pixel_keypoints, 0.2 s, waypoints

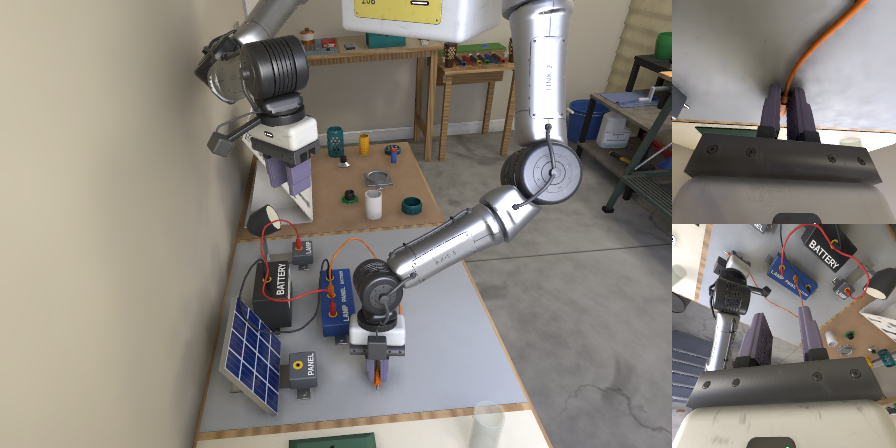R -72 -69 692, 6 82 57, -75 -34 57, 32. L 75 265 807, 4 93 36, 99 0 -10, 11. Base. Camera 697, -6 -82 -57

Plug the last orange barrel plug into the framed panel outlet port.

R443322500 L537615475541700483529699480 B500500500
